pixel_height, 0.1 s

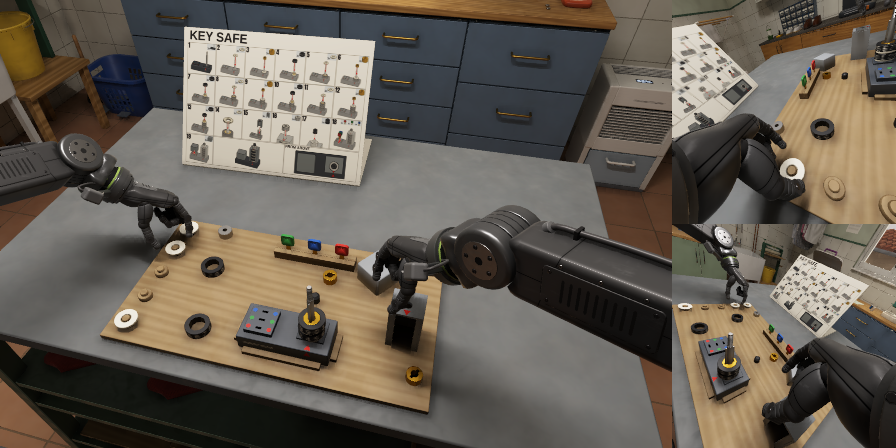R 64 493 391, -33 94 -10, -30 -1 95, 30, tips 13 10 105, 12 68 105, 6 37 62, -8 33 55, -18 33 48. L -300 588 589, 19 93 -33, -86 0 -51, 30, tips 12 -10 104, 13 -68 105, 5 -37 62, -8 -34 55, -18 -33 50. Base. Camera 638, 0 69 73, 100 1 0

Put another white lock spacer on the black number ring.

R442290142498508504501t500500500i500500500m500500500r500500501l500500501 L171237050500500500499t500500500i500500499m500500500r500500500l500500500 B500500500
